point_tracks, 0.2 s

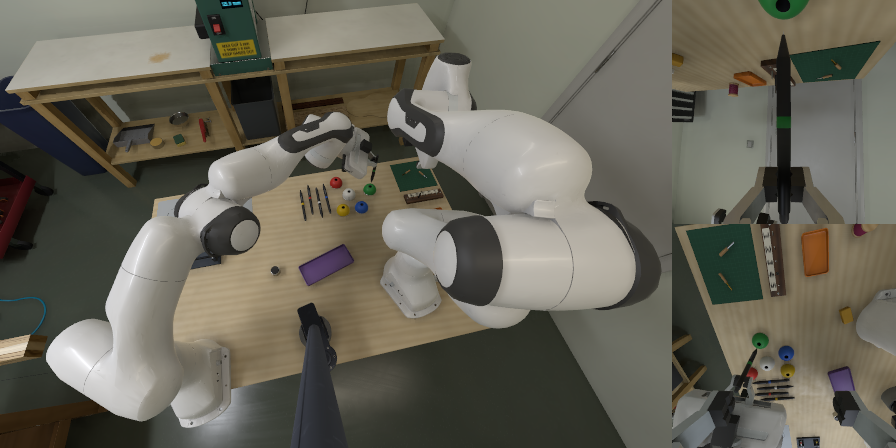R 249 -222 795, -1 47 88, 10 88 -46, 80. L 137 -230 939, 86 34 38, 12 -86 50, 9. Camera 1695, 0 -47 -88
0: (428.2, 119.5, 0.689)
1: (411.5, 139.6, 0.818)
2: (419.3, 163.8, 0.772)
10: (344.8, 145.2, 0.893)
11: (372.6, 157.2, 0.946)
12: (372.2, 163.1, 0.931)

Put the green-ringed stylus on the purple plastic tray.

0: (428.2, 119.5, 0.689)
1: (411.6, 139.6, 0.818)
2: (419.3, 163.8, 0.772)
10: (344.8, 143.9, 0.888)
11: (372.7, 157.0, 0.938)
12: (372.5, 161.0, 0.928)
